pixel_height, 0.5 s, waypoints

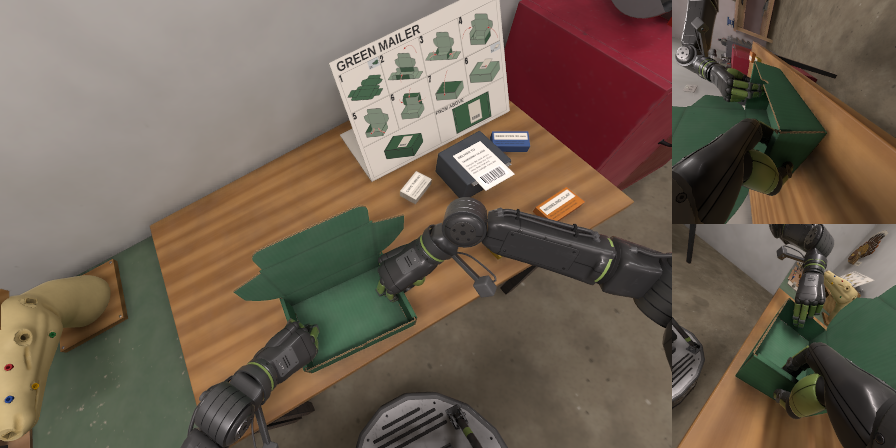R 13 687 188, -11 99 -3, -92 -12 -37, 3, tips 15 37 123, 23 55 125, 7 55 125, -10 43 56, -22 42 51. L -199 689 104, -26 83 49, -91 -4 -42, 4, tips 16 -41 120, 23 -60 124, 7 -60 123, -10 -43 56, -22 -41 51. Base. Camera 729, -15 88 46, 99 17 0

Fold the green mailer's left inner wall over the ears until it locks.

R398292033500500499497t506532484i496480491m498483491r500499500l500500500 L295337041507512484496t503475488i498516494m498517493r500500500l500500499 B500500500
